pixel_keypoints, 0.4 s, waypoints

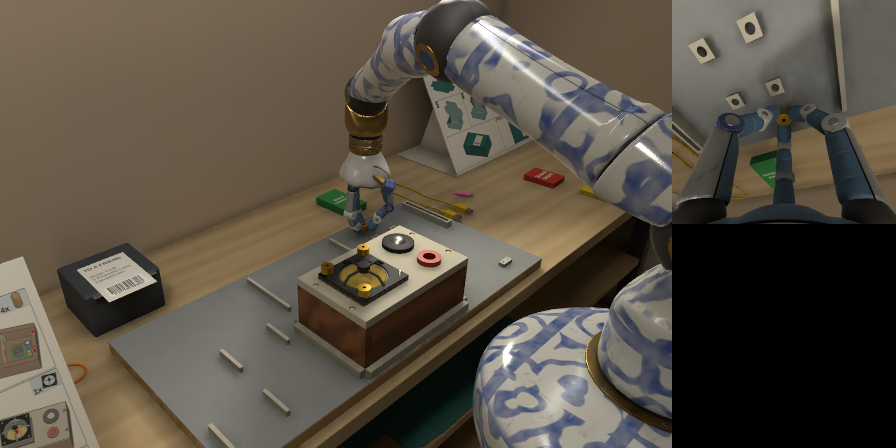R 53 -1 1112, 0 88 48, -99 -5 10, 12, tips 0 -14 147, 12 7 146, -12 7 147. Base. Camera 584, 0 -87 -49

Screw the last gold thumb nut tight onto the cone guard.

R531344443535438448523439445t500510495i489493493m511493493 B500500500
